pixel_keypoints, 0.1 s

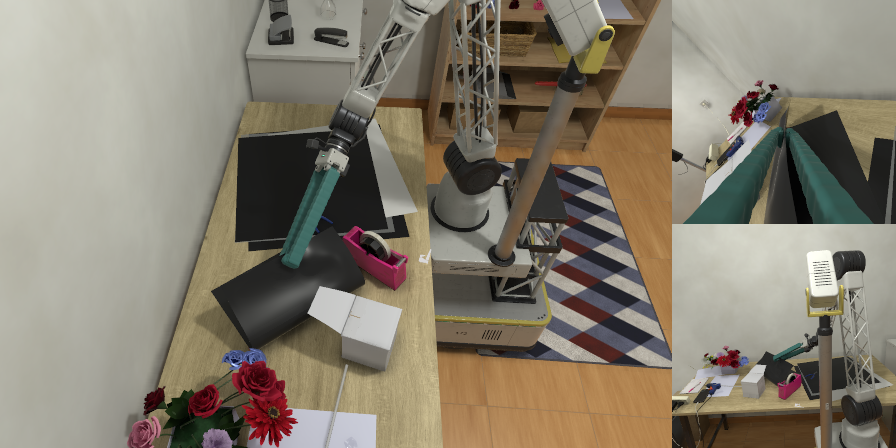R -121 88 1312, -38 91 -15, -48 -6 88, 1. Camera 1206, 0 -65 -76

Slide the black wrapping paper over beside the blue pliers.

R471487500454549503453548497
